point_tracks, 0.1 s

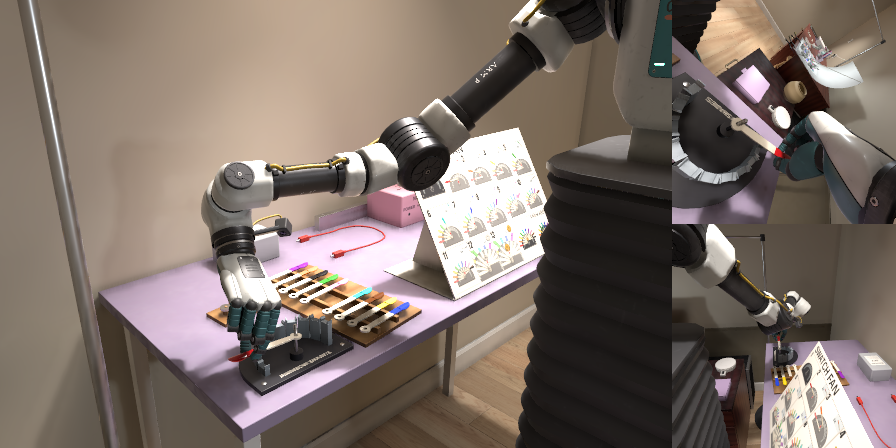R -125 184 809, -17 98 13, 64 21 -74, 1, tips 15 35 125, 16 59 125, 6 44 70, -10 41 62, -21 39 57. Base. Camera 508, -1 -94 -34
0: (262.5, 269.2, 0.793)
1: (246.2, 345.3, 0.817)
2: (253.7, 350.7, 0.801)
3: (0.015, 0.035, 0.125)
4: (0.016, 0.059, 0.125)
5: (0.006, 0.044, 0.070)
6: (-0.010, 0.041, 0.062)
7: (-0.021, 0.039, 0.057)
base: (0.000, 0.000, 0.000)

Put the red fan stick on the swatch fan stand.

0: (263.5, 278.0, 0.799)
1: (246.8, 353.2, 0.822)
2: (253.7, 358.6, 0.807)
3: (0.015, 0.039, 0.124)
4: (0.016, 0.056, 0.125)
5: (0.006, 0.044, 0.071)
6: (-0.010, 0.041, 0.063)
